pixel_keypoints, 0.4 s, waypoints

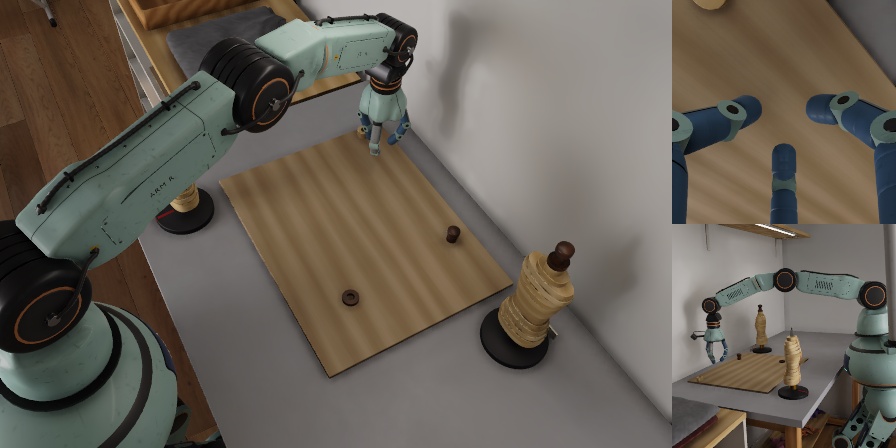R 92 -175 1238, -2 60 80, 68 60 -43, 35, tips 0 -25 146, 22 12 147, -22 13 146. Base. Camera 961, 2 -60 -80

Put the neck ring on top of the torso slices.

R546309502531363503551385501t500500500i500500500m500500500 B524546500
